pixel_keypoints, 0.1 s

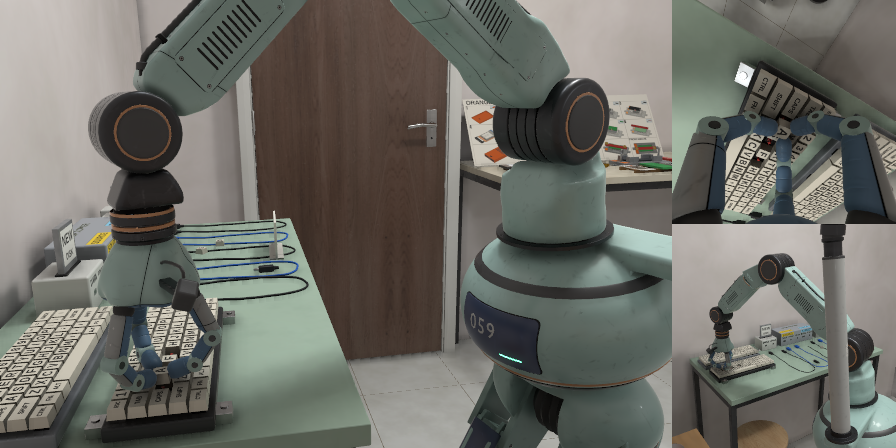R -182 158 582, 2 97 23, -99 5 -13, 16, tips 0 -16 132, 15 8 132, -13 7 133. Base. Camera 1173, -2 -97 -23

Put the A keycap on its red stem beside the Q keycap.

R314568502335732500314735504t500501499i497499498m502498499 B500500500
